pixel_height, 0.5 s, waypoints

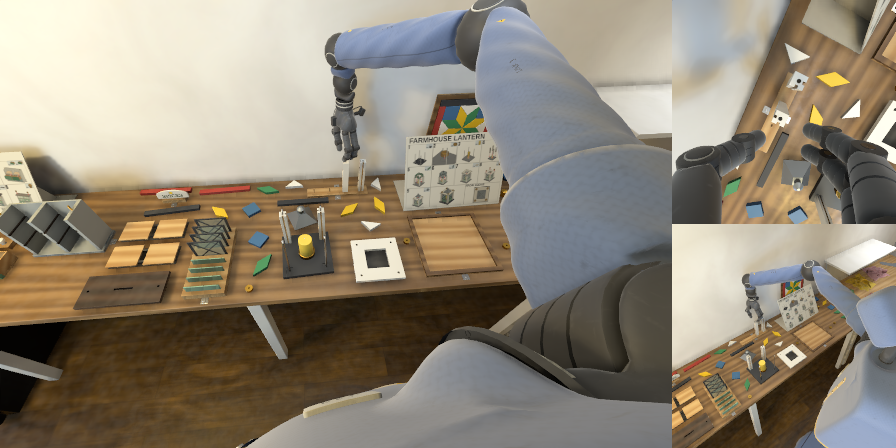R 29 661 909, 1 100 -1, 46 -1 -89, 46, tips 0 -35 177, 15 33 178, -15 34 178. Base. Camera 889, 0 77 63, 100 0 0

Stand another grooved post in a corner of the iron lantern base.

R346152207501510500499t500500500i500500500m500500500 B500500500
